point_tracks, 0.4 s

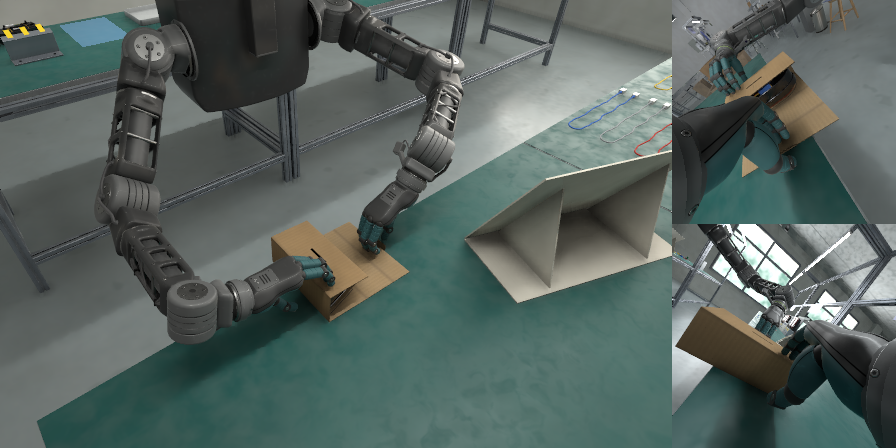R -53 119 833, 50 39 77, 66 -74 -6, 65, tips 15 7 124, 21 87 126, 3 87 125, -12 88 122. L 88 32 993, -4 77 64, 79 -37 49, 30, tips 15 -24 125, 21 -69 125, 4 -70 125, -12 -70 121. Base. Camera 1492, 1 -75 -66
0: (264.6, 268.0, 0.741)
1: (290.3, 305.9, 0.836)
2: (321.5, 271.2, 0.831)
3: (0.015, 0.007, 0.124)
4: (0.021, 0.087, 0.126)
5: (0.003, 0.087, 0.125)
6: (-0.012, 0.088, 0.122)
10: (381.6, 193.1, 0.916)
11: (384.3, 233.6, 1.005)
12: (366.8, 242.5, 0.981)
13: (0.015, -0.024, 0.125)
14: (0.021, -0.069, 0.125)
15: (0.004, -0.070, 0.125)
16: (-0.012, -0.070, 0.121)
base: (0.000, 0.000, 0.000)

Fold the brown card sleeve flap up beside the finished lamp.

0: (266.0, 270.6, 0.747)
1: (292.3, 305.5, 0.843)
2: (318.4, 277.8, 0.839)
5: (0.004, 0.071, 0.123)
10: (379.2, 195.1, 0.916)
11: (381.2, 236.1, 1.004)
12: (364.0, 244.6, 0.979)
13: (0.015, -0.025, 0.124)
14: (0.021, -0.070, 0.125)
15: (0.004, -0.069, 0.125)
16: (-0.012, -0.070, 0.122)
